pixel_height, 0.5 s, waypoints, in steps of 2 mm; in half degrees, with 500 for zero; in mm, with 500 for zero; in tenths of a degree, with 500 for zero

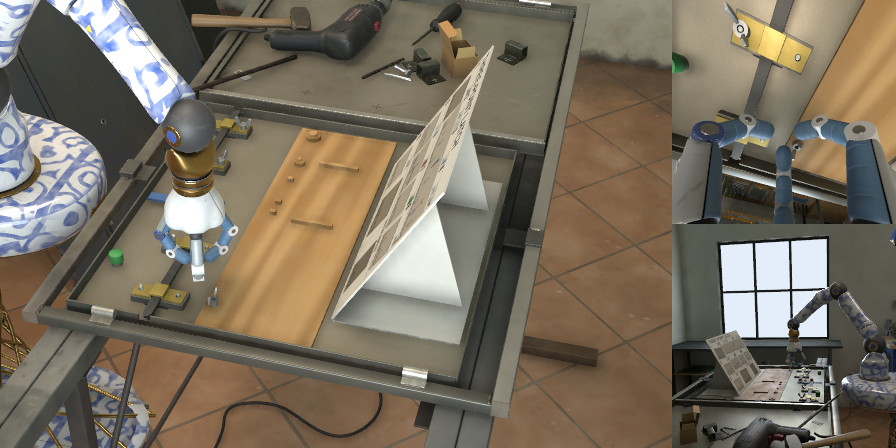R -195 1076 1305, -1 100 2, 92 2 -38, 25, tips 0 -21 133, 18 10 132, -18 10 133. Base. Camera 2024, 1 61 80, 100 -1 0

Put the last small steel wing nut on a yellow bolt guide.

R214290468499480499499t500499500i500500500m501500500 B500500500
